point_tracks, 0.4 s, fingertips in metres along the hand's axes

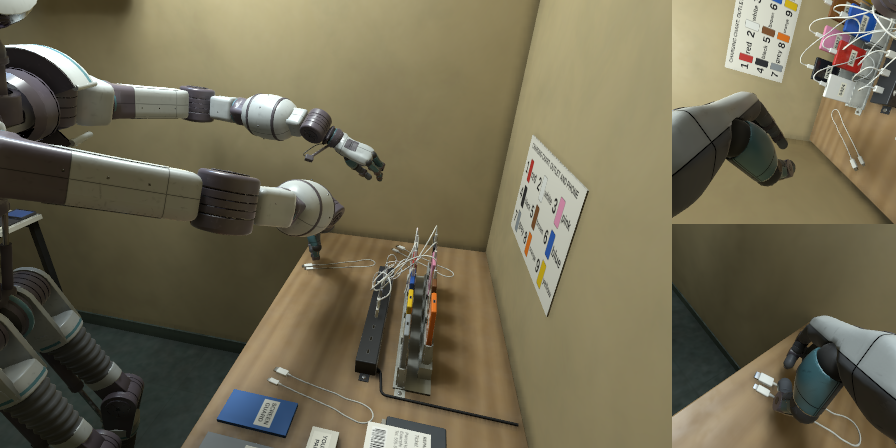R -76 107 1323, -3 90 44, -17 -44 88, 8, tips 24 38 133, 26 79 135, 9 54 93. L 125 -160 1290, 49 51 71, -77 -14 63, 10, tips 21 -37 153, 23 -80 155, 9 -54 93. Base. Camera 718, 2 -90 -44
0: (313.1, 222.8, 1.270)
1: (313.4, 256.3, 1.310)
2: (312.4, 252.1, 1.335)
3 thumb: (0.024, 0.038, 0.133)
4 index: (0.026, 0.079, 0.135)
5 middle: (0.009, 0.054, 0.093)
10: (356.1, 152.0, 1.205)
11: (368.6, 174.8, 1.299)
12: (376.0, 175.3, 1.280)
13 thumb: (0.021, -0.037, 0.153)
14 index: (0.023, -0.080, 0.155)
15 middle: (0.009, -0.054, 0.093)
base: (0.000, 0.000, 0.000)

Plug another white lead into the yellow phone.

0: (312.7, 222.6, 1.274)
1: (313.5, 256.1, 1.313)
2: (312.5, 251.9, 1.339)
4 index: (0.026, 0.079, 0.136)
5 middle: (0.009, 0.055, 0.092)
10: (356.1, 151.9, 1.204)
11: (368.6, 174.8, 1.298)
12: (375.9, 175.3, 1.279)
13 thumb: (0.022, -0.036, 0.153)
14 index: (0.023, -0.079, 0.155)
15 middle: (0.009, -0.055, 0.093)
